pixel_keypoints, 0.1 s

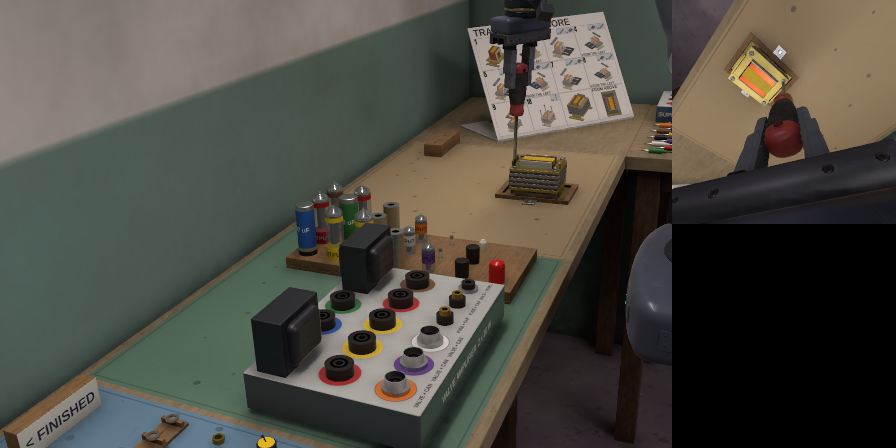R 346 -273 1422, 4 92 40, -85 24 -47, 31. Base. Camera 1329, -7 -93 -37

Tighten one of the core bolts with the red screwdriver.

R684183499685278500675284497 B500500500
